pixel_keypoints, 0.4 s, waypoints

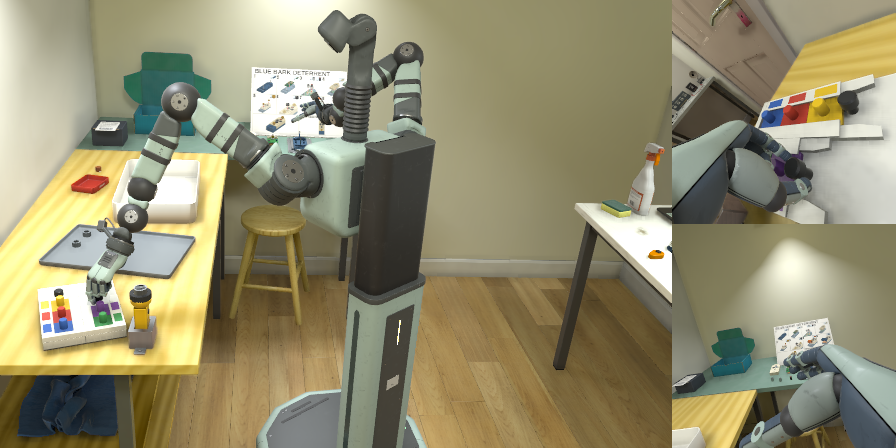R -120 -355 2221, -88 20 43, 26 -56 79, 81, tips 13 -10 103, 18 89 104, 3 90 105, -11 90 102. L -557 170 1623, -19 86 48, 36 -39 85, 16, tips 16 -19 104, 13 -59 105, 6 -37 55, -9 -35 49. Base. Camera 911, 7 -91 -41

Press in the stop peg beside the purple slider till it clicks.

R495319500457344500467324500 L262530490265591489256600492t498500501i500499500m500501507r501501505 B500500500
